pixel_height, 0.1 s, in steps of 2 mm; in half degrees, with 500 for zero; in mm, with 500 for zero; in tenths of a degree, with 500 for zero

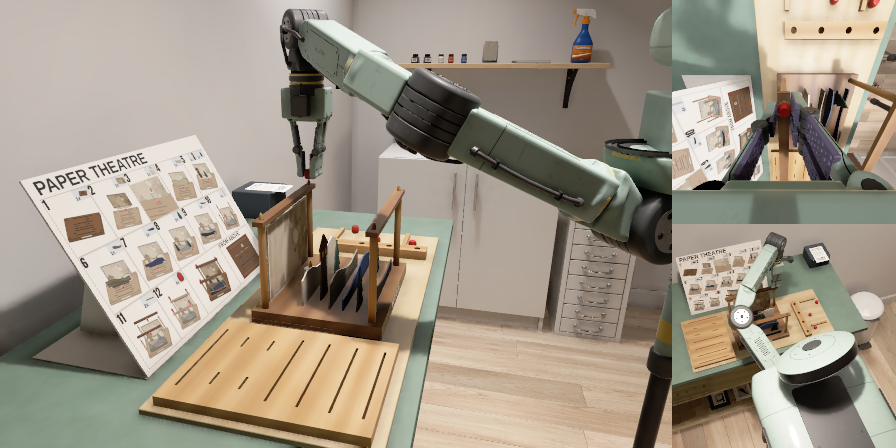R -53 196 953, 0 100 0, 96 0 -27, 16. Base. Camera 1229, 0 31 95, 100 0 0

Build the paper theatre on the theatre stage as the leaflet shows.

R308171512500500501494 B500500500
